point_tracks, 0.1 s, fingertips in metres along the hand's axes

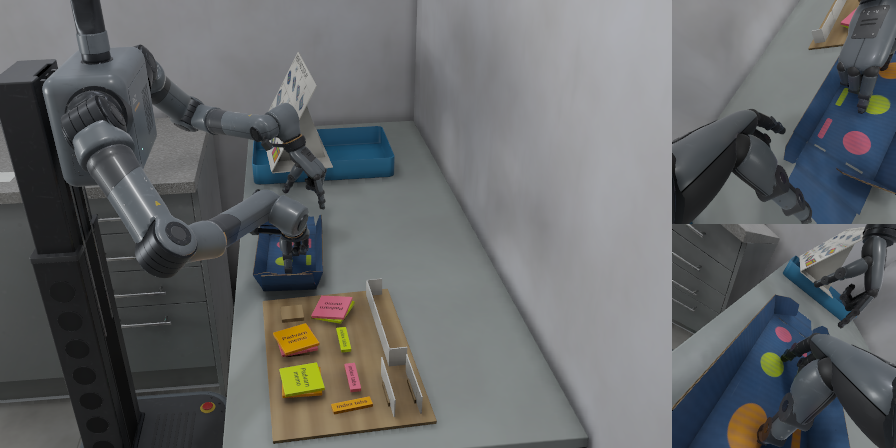R -112 99 1711, 1 87 49, 6 -49 87, 65, tips 17 -11 121, 28 98 126, 6 44 75, -13 40 67. L -85 -77 1855, -16 83 54, -91 -34 26, 71, tips 17 13 122, 29 -105 123, 6 -44 75, -13 -40 67. Base. Camera 909, -3 -88 -47
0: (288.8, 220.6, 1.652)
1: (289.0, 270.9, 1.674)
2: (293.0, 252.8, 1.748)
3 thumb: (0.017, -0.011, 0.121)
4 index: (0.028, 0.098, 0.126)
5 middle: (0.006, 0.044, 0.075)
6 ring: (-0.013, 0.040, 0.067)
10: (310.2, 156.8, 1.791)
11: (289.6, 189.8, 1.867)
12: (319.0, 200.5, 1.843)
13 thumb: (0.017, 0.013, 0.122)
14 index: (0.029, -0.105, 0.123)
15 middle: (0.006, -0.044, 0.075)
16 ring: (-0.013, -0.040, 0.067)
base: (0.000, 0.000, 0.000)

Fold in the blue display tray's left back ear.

0: (289.1, 227.0, 1.658)
1: (289.5, 275.5, 1.686)
2: (292.5, 260.7, 1.747)
3 thumb: (0.014, -0.007, 0.122)
4 index: (0.028, 0.095, 0.127)
10: (319.6, 158.6, 1.815)
11: (294.9, 187.5, 1.892)
12: (323.0, 201.2, 1.875)
